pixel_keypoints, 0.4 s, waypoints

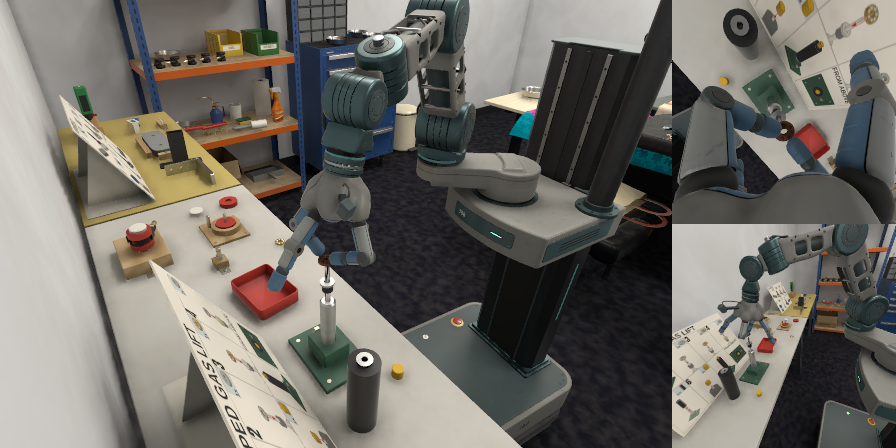R -18 69 654, -17 92 36, -75 -35 55, 16, tips 0 -17 127, 108 0 150, 0 18 127, -108 0 150. Base. Camera 1403, 0 -84 -54

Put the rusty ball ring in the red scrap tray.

R475420534472528539460517535t500501499i502500499m500498498r498500499 B500500500
